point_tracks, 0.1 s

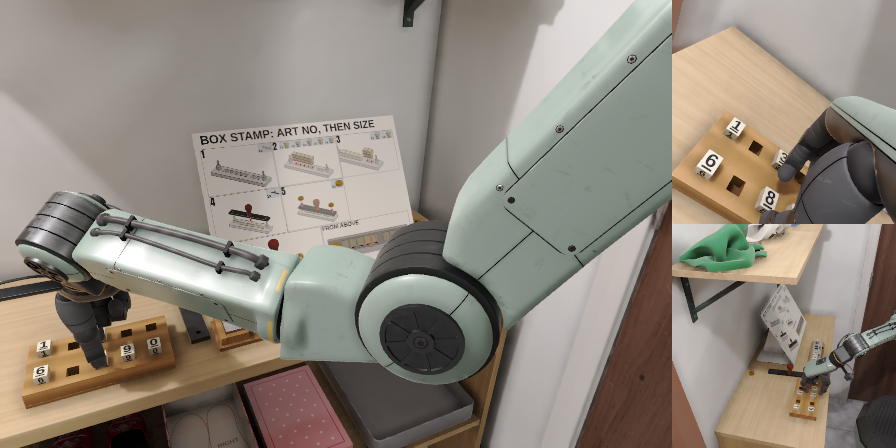R -329 165 652, -3 88 46, -40 -44 80, 19, tips 19 29 149, 20 83 150, 8 52 89, -13 48 80. Camera 508, 3 -89 -45
0: (77.3, 269.5, 0.596)
1: (96.3, 351.8, 0.636)
2: (96.5, 333.5, 0.667)
3: (0.019, 0.029, 0.149)
4: (0.020, 0.083, 0.150)
5: (0.008, 0.052, 0.089)
6: (-0.013, 0.048, 0.080)

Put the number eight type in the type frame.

0: (79.4, 274.0, 0.600)
1: (98.0, 355.0, 0.641)
2: (98.1, 337.9, 0.670)
3: (0.019, 0.032, 0.149)
4: (0.020, 0.079, 0.150)
5: (0.008, 0.053, 0.089)
